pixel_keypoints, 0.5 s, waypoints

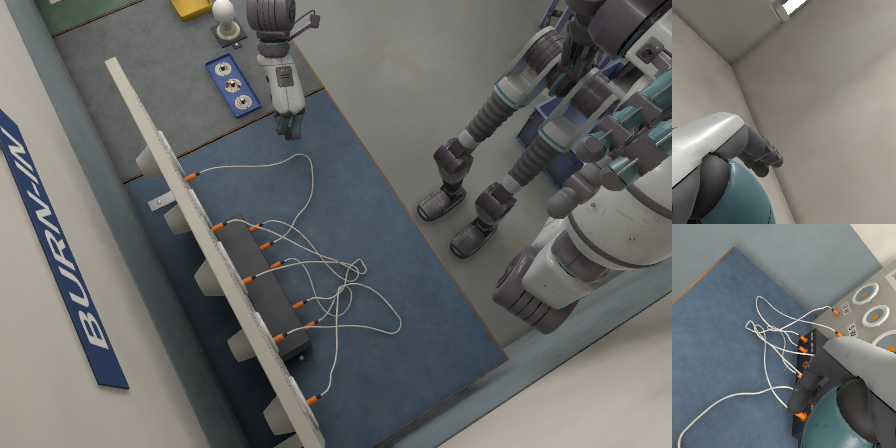R -122 -229 1185, -23 41 88, 31 89 -33, 23, tips 24 28 133, 25 89 135, 9 54 93. L 198 -34 418, -80 60 4, 21 20 96, 119, tips 21 14 152, 30 -130 154, 6 -130 154. Base. Camera 2021, 2 -35 -94

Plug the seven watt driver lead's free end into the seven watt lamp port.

done
